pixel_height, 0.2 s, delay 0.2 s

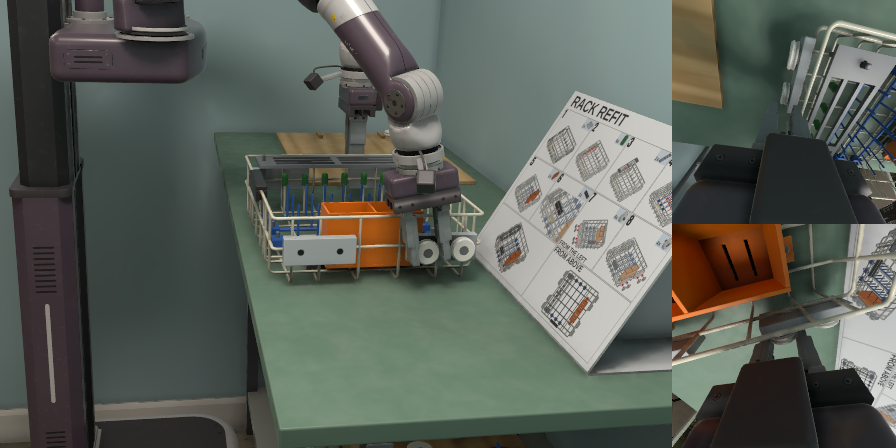R 148 401 1125, 18 98 3, 97 -18 19, 34. L 50 356 1544, 0 100 0, 20 0 -98, 20. Base. Camera 459, 1 31 95, 100 -4 0

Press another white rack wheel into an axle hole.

R425248058501499500490 L354151103500500500501 B500500500
